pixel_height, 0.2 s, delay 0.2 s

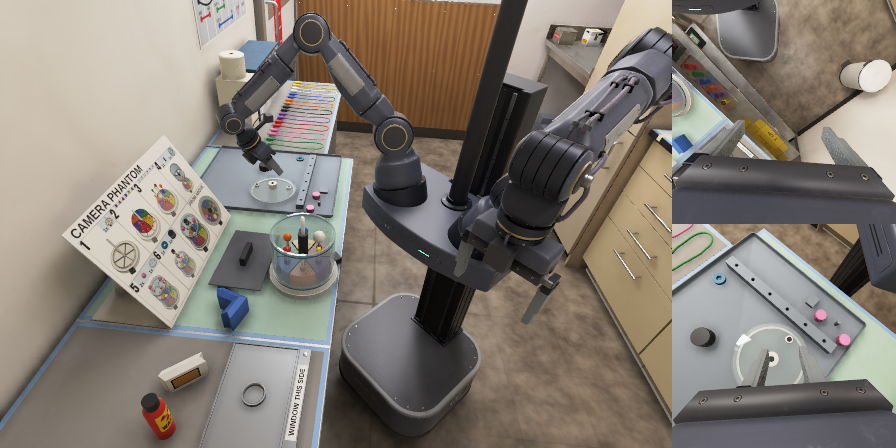R -172 655 1070, 46 85 26, 65 -12 -75, 42. L 262 451 399, 0 100 0, 64 0 -77, 110. Base. Camera 758, 2 63 77, 100 -4 0

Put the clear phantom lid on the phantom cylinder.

R271170083521491496500 L492289307 B500500500
